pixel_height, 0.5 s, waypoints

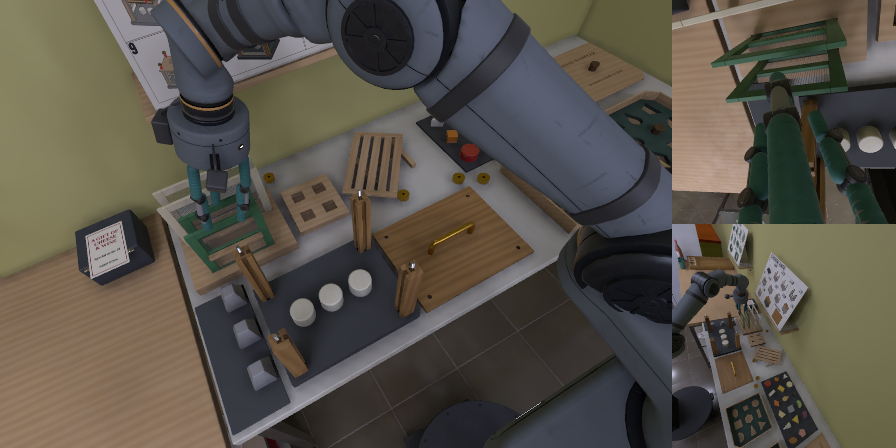R -236 473 359, -25 97 -8, 50 20 84, 51. Base. Camera 670, -7 82 56, 100 9 0

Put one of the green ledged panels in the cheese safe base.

R221226152500500500482 B500500500
